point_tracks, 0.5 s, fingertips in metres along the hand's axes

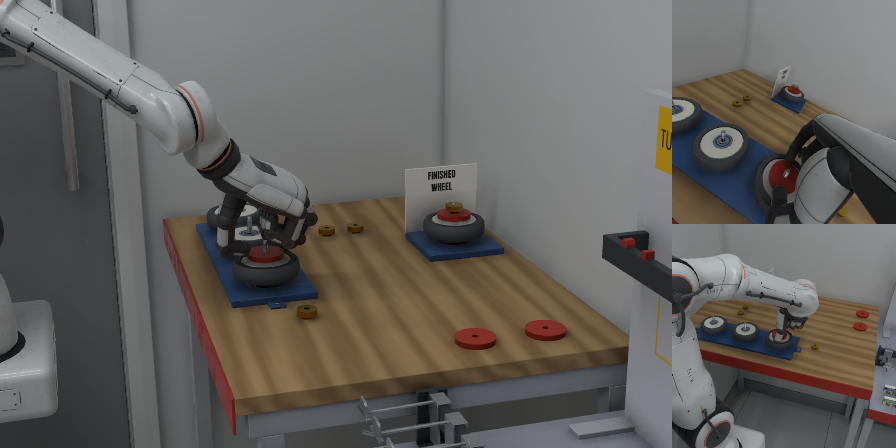R -109 45 1649, -7 84 54, 93 -14 34, 27, tips 23 34 155, 23 100 157, 9 64 89, -14 60 80, -31 59 72. Base. Camera 590, -2 -95 -30
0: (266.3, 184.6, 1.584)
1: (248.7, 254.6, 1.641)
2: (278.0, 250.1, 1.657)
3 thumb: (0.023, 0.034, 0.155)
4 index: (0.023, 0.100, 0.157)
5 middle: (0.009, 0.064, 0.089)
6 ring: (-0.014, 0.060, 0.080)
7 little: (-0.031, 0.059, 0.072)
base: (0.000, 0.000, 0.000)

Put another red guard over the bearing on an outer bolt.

0: (310.8, 179.2, 1.531)
1: (289.6, 251.9, 1.587)
2: (322.5, 246.9, 1.604)
3 thumb: (0.022, 0.030, 0.156)
4 index: (0.022, 0.103, 0.158)
5 middle: (0.009, 0.063, 0.097)
6 ring: (-0.014, 0.058, 0.085)
7 little: (-0.030, 0.057, 0.077)
